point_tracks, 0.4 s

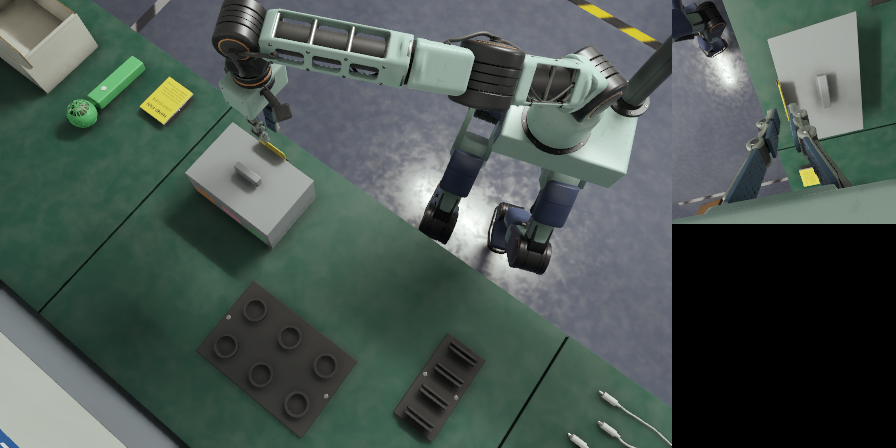R -130 -181 995, 1 31 95, -62 75 -24, 16. Base. Camera 1083, 0 -31 -95
0: (256.5, 92.1, 0.881)
1: (272.1, 120.2, 0.999)
2: (259.7, 133.8, 0.991)
base: (0.000, 0.000, 0.000)

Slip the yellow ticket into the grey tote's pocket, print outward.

0: (252.2, 85.0, 0.830)
1: (276.9, 107.4, 0.953)
2: (249.0, 137.9, 0.935)
